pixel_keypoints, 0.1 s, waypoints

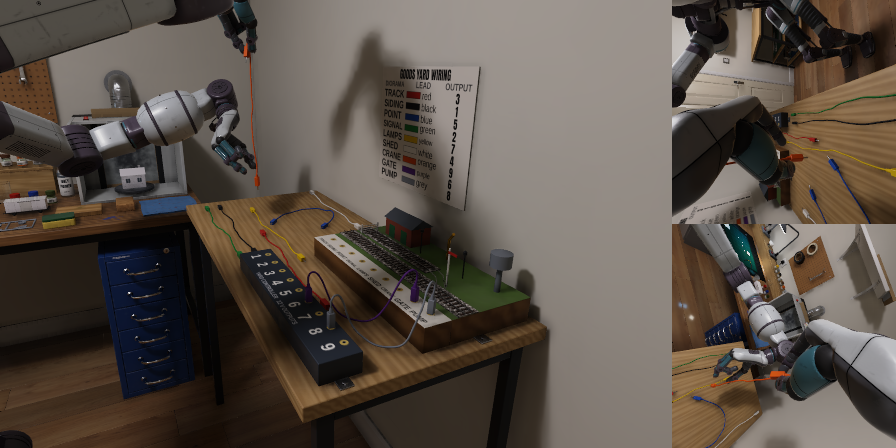R -227 -456 1137, 20 72 66, -87 -17 45, 0, tips 22 46 153, 26 72 155, 9 56 79. L -261 -169 1296, 64 76 6, 34 -35 87, 17, tips 21 -32 153, 23 -85 155, 9 -54 92. Base. Camera 445, 1 -94 -33

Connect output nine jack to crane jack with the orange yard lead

R394159500414233500408233500t504520493i502480492m500500500 L385376500415420500411424506t500499500i500501500m500500500 B501501499
